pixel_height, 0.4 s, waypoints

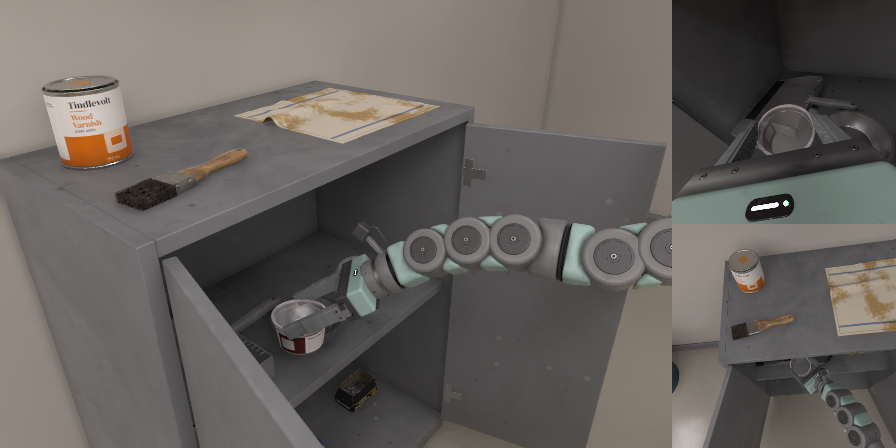R -80 541 734, -86 50 9, 11 1 99, 85. Base. Camera 695, -1 45 89, 100 3 0

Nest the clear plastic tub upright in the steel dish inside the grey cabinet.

R301280129500526499499 B500500500
